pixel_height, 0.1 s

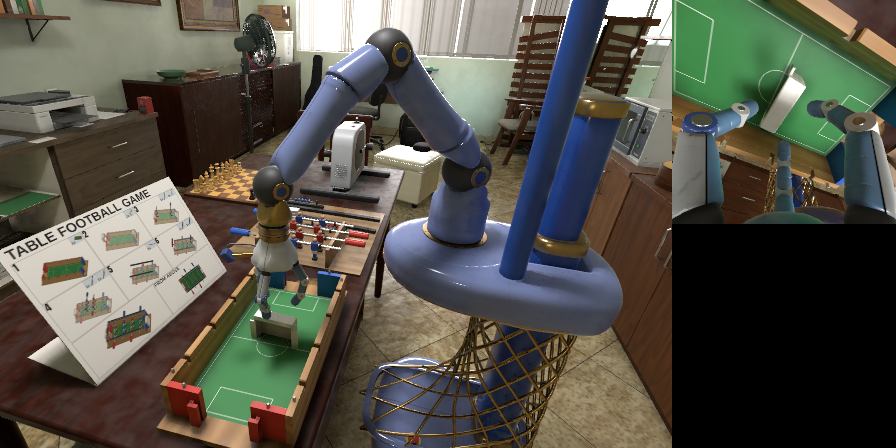R -111 504 631, -2 100 -5, 30 5 95, 63, tips 0 -41 147, 33 19 147, -33 19 147. Base. Camera 620, 1 45 89, 100 -3 0

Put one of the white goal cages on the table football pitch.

R275300116500500500487t500504499i490495498m509495498 B500500500
